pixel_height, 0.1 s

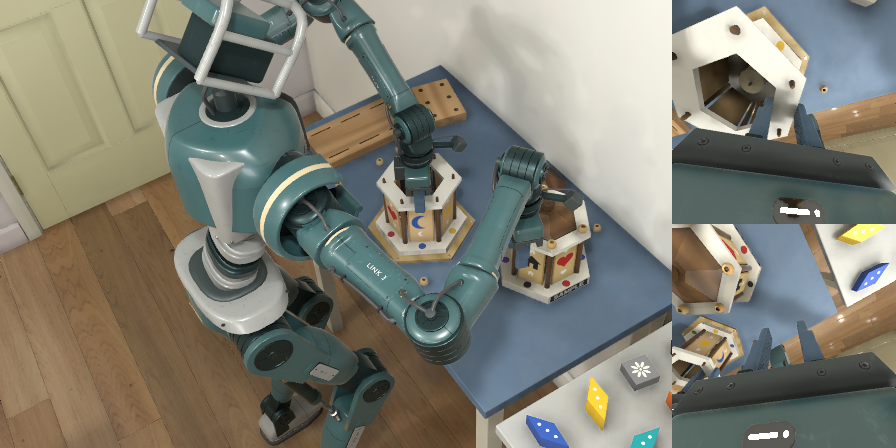R 182 1171 947, 0 100 0, 14 0 -99, 36. L 21 1263 1175, 0 100 1, -3 1 -100, 30. Base. Camera 1413, -9 74 66, 99 12 0

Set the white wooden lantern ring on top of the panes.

R517251242 L419199149500500500523 B500500500
